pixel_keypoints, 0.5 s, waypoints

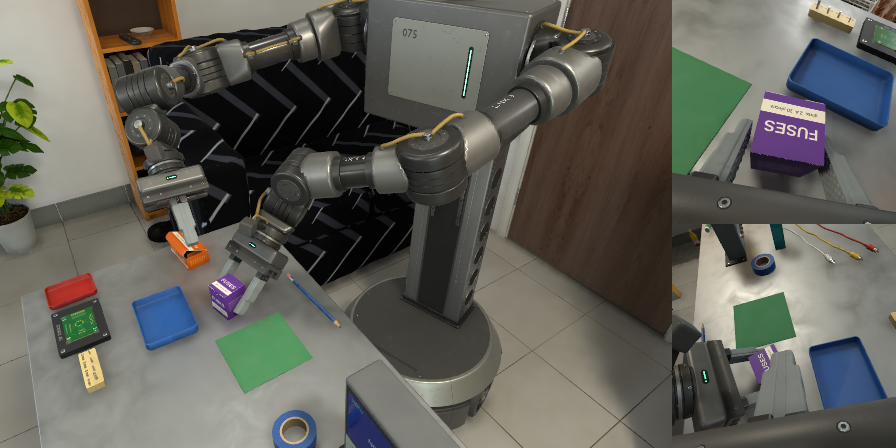R -250 24 788, 38 91 -17, -87 28 -41, 0. L -197 138 846, -51 86 -9, -75 -38 55, 60. Base. Camera 624, 0 -82 -58

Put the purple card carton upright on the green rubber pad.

R332408509354500503342504505 L426530498380598498406629498 B500500500
